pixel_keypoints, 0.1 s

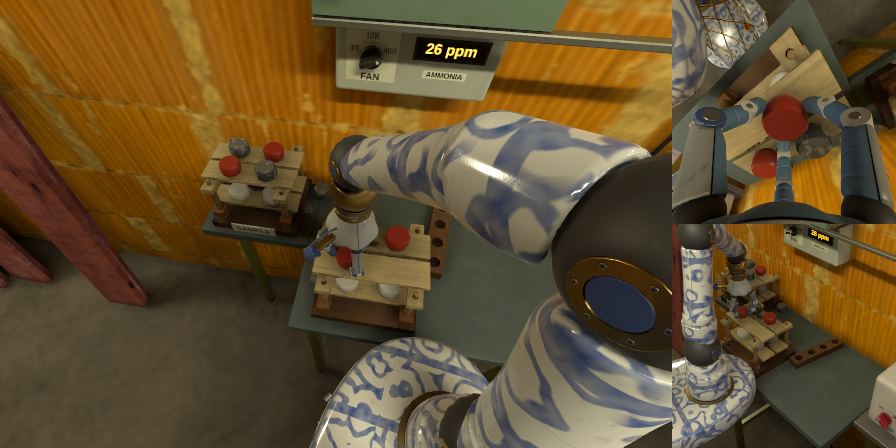R 27 63 628, 0 58 82, -21 -80 56, 49, tips 0 -32 147, 29 17 147, -29 16 146. Base. Head 18 55. Camera 1556, 0 -57 -82

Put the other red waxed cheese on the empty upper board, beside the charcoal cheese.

R515499519516567523510533509t500504498i495498499m505497498 B500500500
